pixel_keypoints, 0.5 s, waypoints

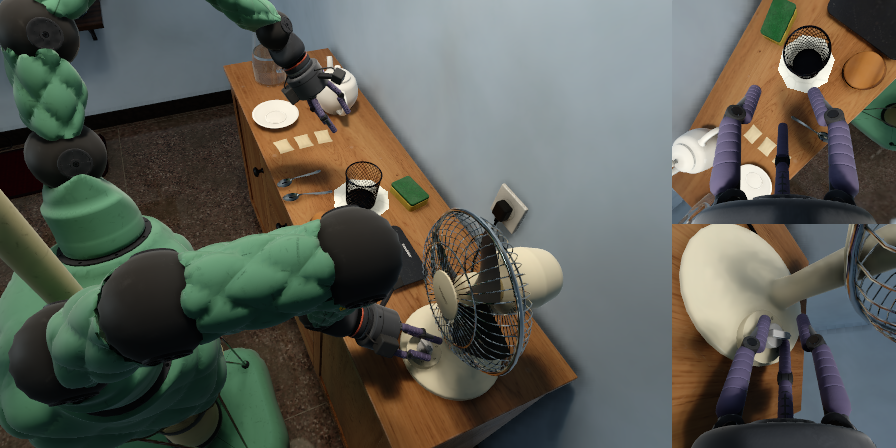R 181 237 825, 88 36 32, 48 -53 -70, 36. L -4 -255 1017, 51 61 61, -9 74 -66, 61. Camera 846, 4 -63 -78

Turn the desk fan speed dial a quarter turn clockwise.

R541634522583682500598674503 L470283501
